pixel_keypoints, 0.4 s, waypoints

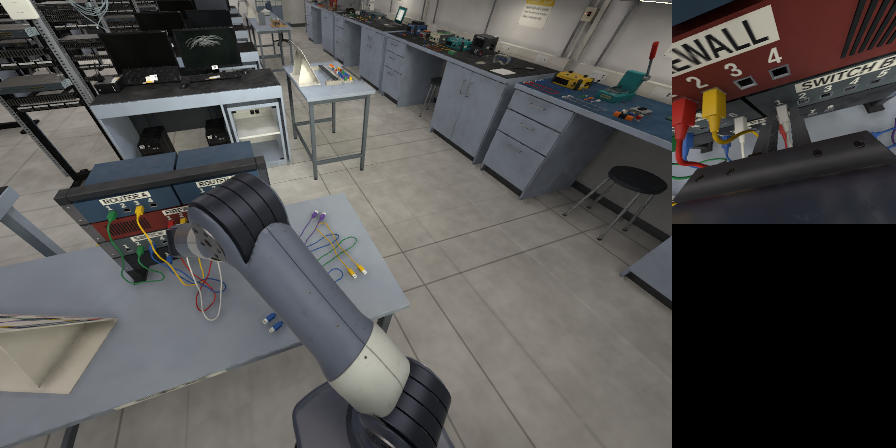R -395 34 804, -24 -1 97, 94 -24 23, 19. Base. Head -20 45. Camera 753, 0 -71 -71

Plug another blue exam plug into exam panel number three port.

R361518494364518494380511497
